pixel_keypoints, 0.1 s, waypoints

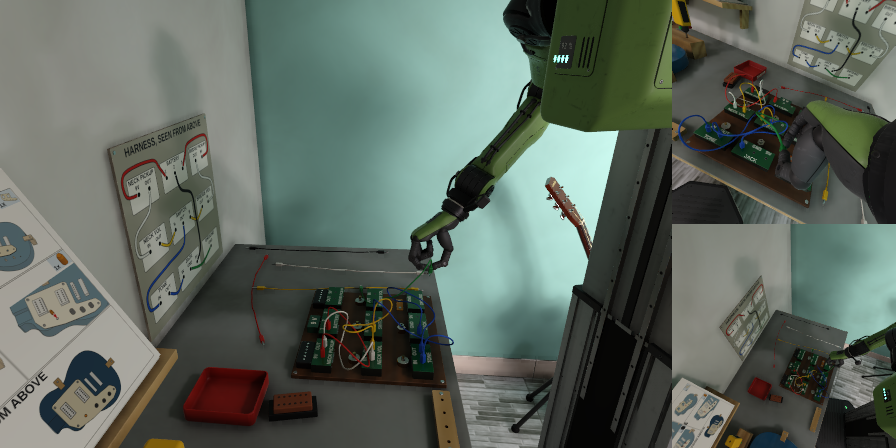R 212 107 975, 3 99 10, -100 3 7, 0, tips 16 36 106, 19 55 109, 7 45 63, -10 43 56. Base. Camera 1412, -2 -92 -38

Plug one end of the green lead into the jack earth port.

R593503523597581509585580512t503521487i504481485m500500500r500500500 B500500500
